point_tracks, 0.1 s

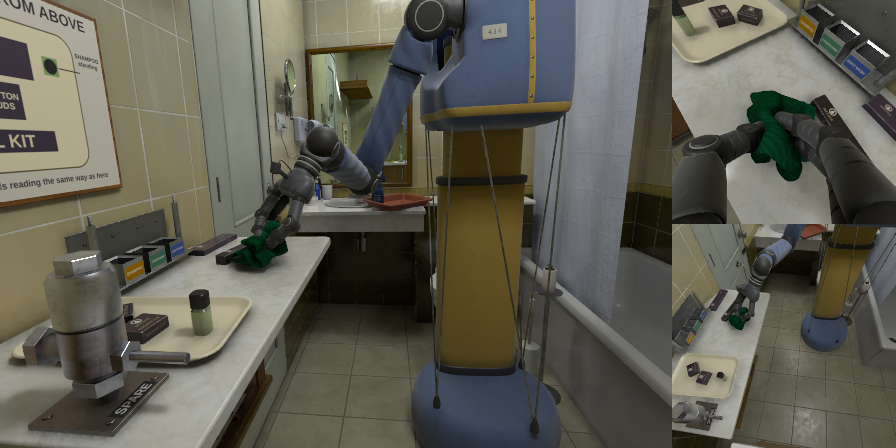R -158 32 824, -48 85 -20, -65 -19 74, 11, tips 0 -29 174, 15 -3 175, -15 13 174. Base. Camera 254, -4 -98 -21
0: (291.1, 192.5, 0.848)
1: (267.5, 239.2, 0.813)
2: (260.4, 236.0, 0.836)
3: (0.000, -0.029, 0.174)
4: (0.015, -0.003, 0.175)
5: (-0.015, 0.013, 0.174)
base: (0.000, 0.000, 0.000)

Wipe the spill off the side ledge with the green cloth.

0: (302.3, 186.8, 0.893)
1: (279.6, 230.7, 0.864)
2: (275.0, 228.9, 0.879)
3: (0.000, -0.013, 0.169)
4: (0.015, -0.015, 0.169)
5: (-0.015, 0.009, 0.172)
base: (0.000, 0.000, -0.001)
